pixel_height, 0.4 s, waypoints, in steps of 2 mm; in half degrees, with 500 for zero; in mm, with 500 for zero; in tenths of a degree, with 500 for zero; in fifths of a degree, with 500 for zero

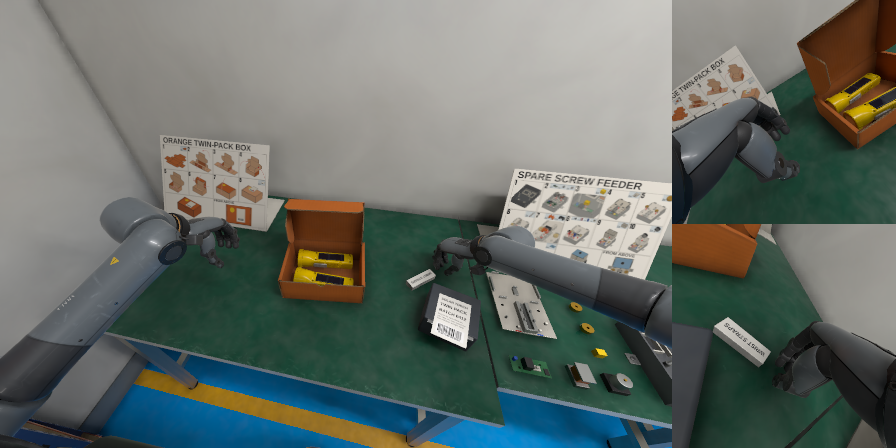R 326 612 462, 0 100 0, -54 0 84, 13, tips 17 32 124, 25 61 126, 6 62 126, -14 61 122. L -272 470 401, 14 99 -2, -17 1 -99, 44, tips 17 -16 124, 26 -77 125, 6 -77 125, -15 -77 121. Base. Head 9 43. Camera 1443, 0 68 73, 100 0 0

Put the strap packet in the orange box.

R441265423499501503534t500483500i502518500m500516499r499517499 L225252487500500500499t500500500i500500500m500500500r500500500 B500500500 E501500
